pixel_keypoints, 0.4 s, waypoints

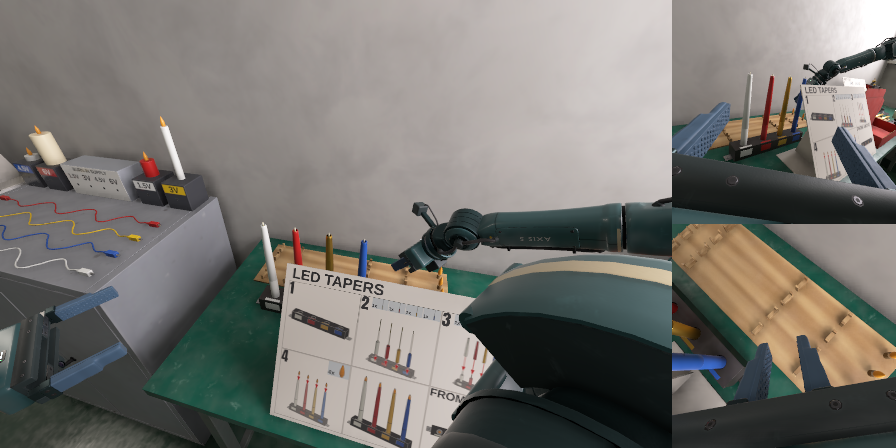R 162 95 685, -36 41 84, 77 -39 51, 28. L -336 144 413, 80 -39 45, 59 49 -63, 110. Base. Head -39 34. Camera 613, 0 -83 -56

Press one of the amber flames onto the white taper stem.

R594530499565556523581550501 L168719499 B500500500
